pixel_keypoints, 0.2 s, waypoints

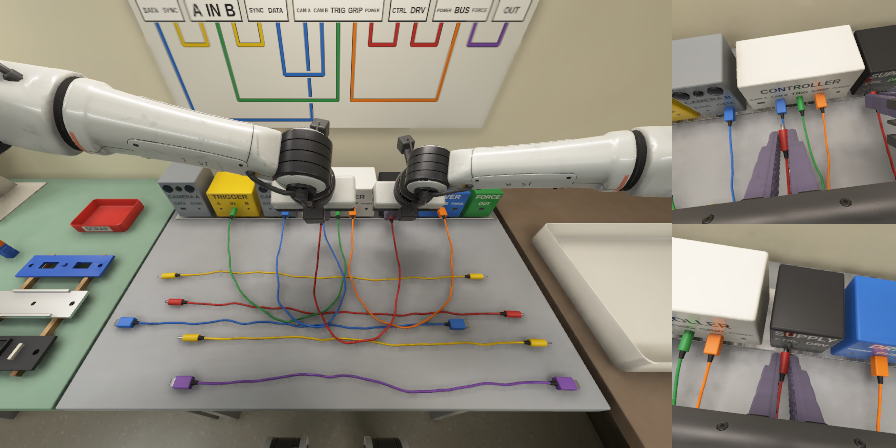R 139 -23 624, 1 21 98, 100 1 -1, 12. L -32 -21 541, 2 19 98, 100 -1 -2, 11. Base. Head 0 48. Camera 498, 0 -67 -74

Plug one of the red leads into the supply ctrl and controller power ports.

R566458512550481510558481510 L480460500488484500480485499 B501500500 E500500
